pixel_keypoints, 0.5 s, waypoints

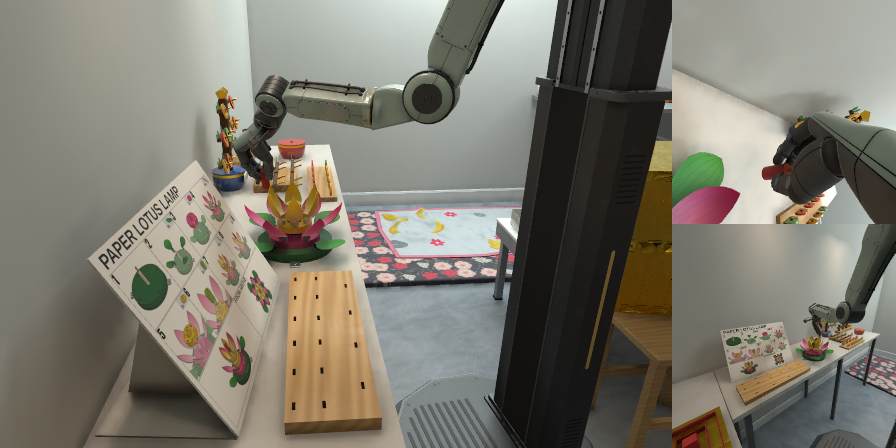R -189 -133 1305, 24 70 67, -81 -23 53, 13, tips 19 39 148, 31 70 150, 8 72 150, -14 51 68. Base. Camera 517, 0 -92 -38

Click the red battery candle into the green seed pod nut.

R422347403442411411436409407t502517495i498492497m500492496r500500499 B500500500
